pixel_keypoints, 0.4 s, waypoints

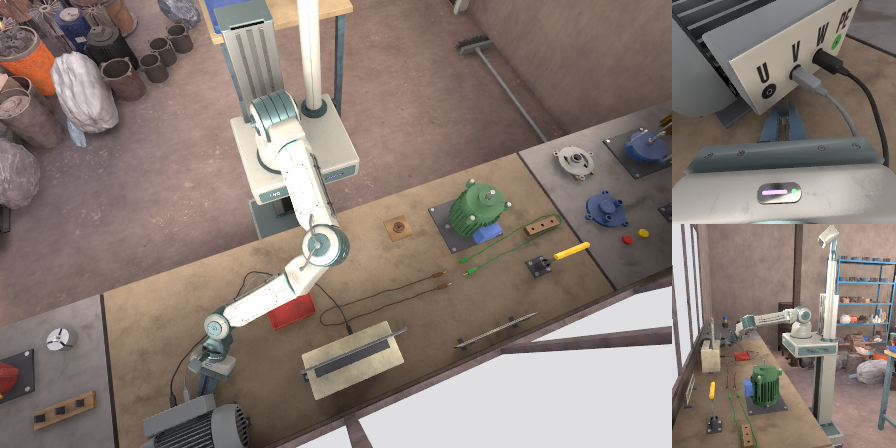R -363 469 907, -28 94 20, -95 -30 10, 12. Base. Camera 1044, 2 -40 -92

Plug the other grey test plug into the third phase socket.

R385660473383718479375715478 B500500500
